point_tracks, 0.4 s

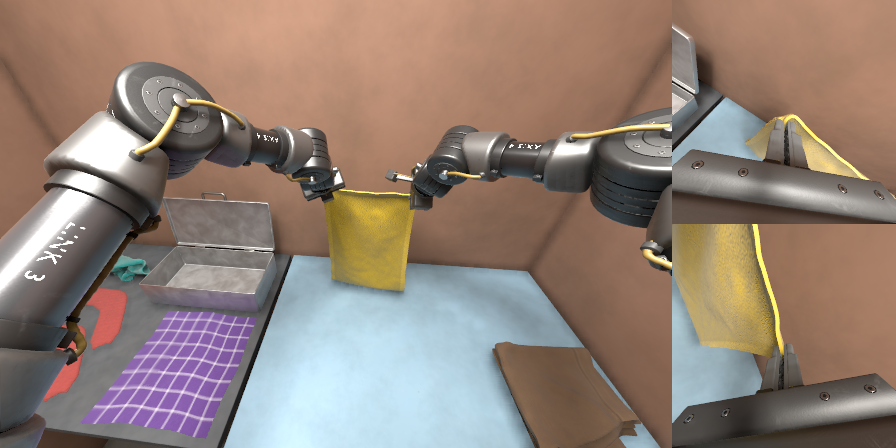R 230 -86 726, 8 8 99, 6 -100 7, 3. L -28 -97 745, 8 8 99, 94 -35 -5, 3. Base. Head 6 34. Camera 1640, 0 -82 -57
0: (423.1, 184.9, 0.607)
1: (411.6, 198.0, 0.725)
2: (411.9, 190.5, 0.727)
10: (320.8, 181.8, 0.626)
11: (329.5, 190.0, 0.745)
12: (322.6, 192.7, 0.746)
base: (0.000, 0.000, 0.000)
head: (0.100, 0.602)

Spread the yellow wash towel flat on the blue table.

0: (423.7, 192.7, 0.598)
1: (412.0, 205.0, 0.716)
2: (412.2, 198.4, 0.718)
10: (319.6, 189.8, 0.616)
11: (329.1, 197.4, 0.735)
12: (321.1, 200.4, 0.736)
